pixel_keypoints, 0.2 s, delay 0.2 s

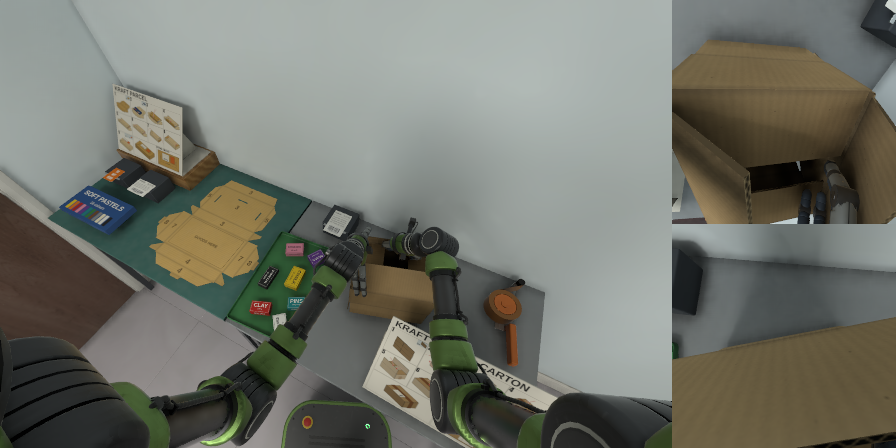R 213 88 966, 9 24 97, 96 23 -15, 56, tips 0 -33 146, 12 39 148, -12 41 148. L 94 118 921, 29 40 87, 17 -92 37, 126, tips 0 104 126, 12 -103 129, -12 -103 128. Base. Camera 1033, 0 -59 -81

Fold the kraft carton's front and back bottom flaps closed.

R570528448550532456578542453t500486499i500509498m500506498 L520541510531525508526591512t500500500i500501500m500500501 B500500500
